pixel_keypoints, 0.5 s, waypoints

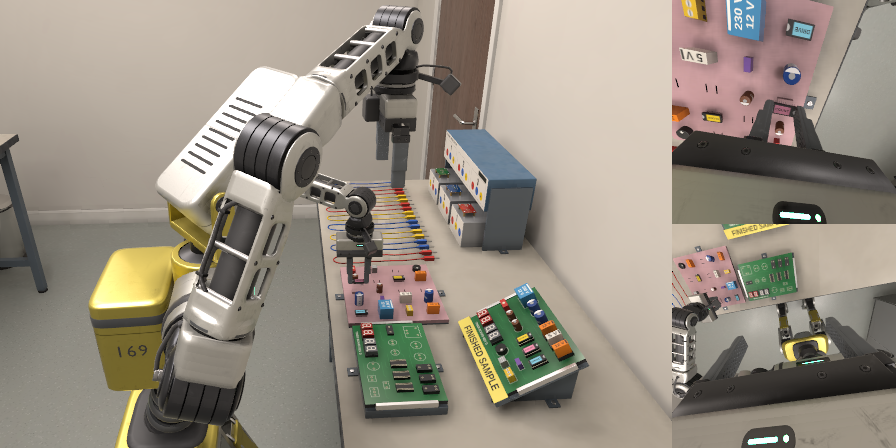R 86 -94 876, -1 89 46, 12 46 -88, 110. L 56 135 1368, -1 89 46, -100 1 -3, 30. Base. Camera 793, 1 -89 -46

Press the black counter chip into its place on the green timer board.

R556300500 L532526444527590451534595442 B500500500
